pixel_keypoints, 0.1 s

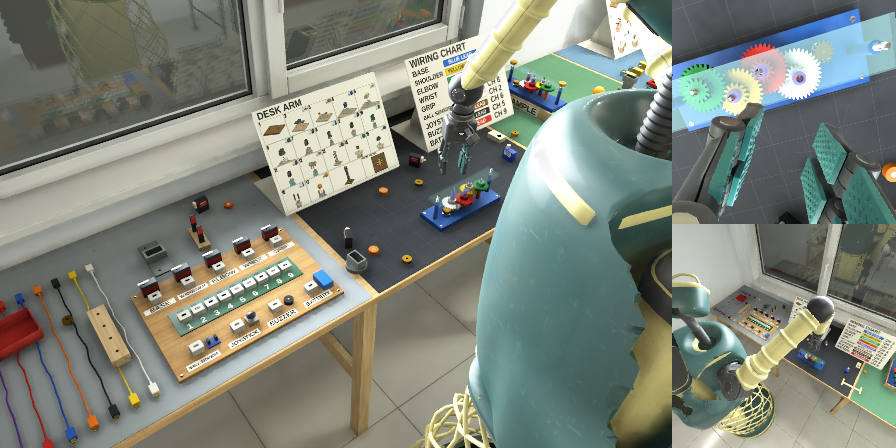R 325 -166 1525, 0 75 66, -100 4 -4, 43. Base. Camera 1017, 0 -75 -66

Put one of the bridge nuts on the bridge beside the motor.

R618353503623406506602410500 B500500500
